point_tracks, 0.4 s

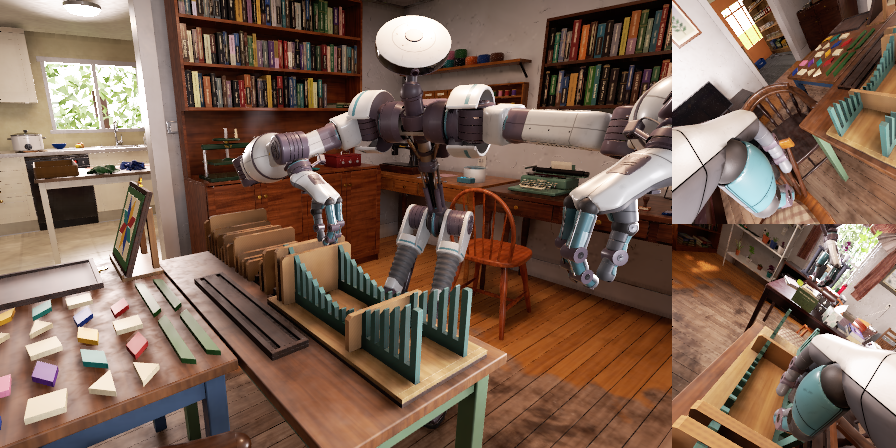R -26 30 1020, 4 97 23, 60 16 -78, 18, tips 19 40 153, 30 79 155, 6 79 154. L 357 62 550, 1 97 26, 97 -7 22, 17, tips 19 -40 153, 30 -78 155, 6 -78 155. Base. Camera 487, -1 -97 -26
0: (322.8, 188.1, 0.993)
1: (320.8, 233.2, 1.035)
2: (329.4, 235.9, 1.005)
3: (0.019, 0.040, 0.153)
4: (0.030, 0.079, 0.155)
5: (0.006, 0.079, 0.154)
10: (607.3, 182.1, 0.519)
11: (604.1, 266.8, 0.554)
12: (581.6, 269.4, 0.546)
13: (0.019, -0.040, 0.153)
14: (0.030, -0.078, 0.155)
15: (0.006, -0.078, 0.155)
base: (0.000, 0.000, 0.000)

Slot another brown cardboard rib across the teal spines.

0: (300.7, 182.5, 1.072)
1: (299.1, 224.2, 1.116)
2: (306.5, 226.8, 1.086)
3: (0.019, 0.041, 0.153)
5: (0.006, 0.080, 0.154)
10: (607.4, 182.1, 0.519)
11: (604.2, 266.8, 0.554)
12: (581.8, 269.4, 0.546)
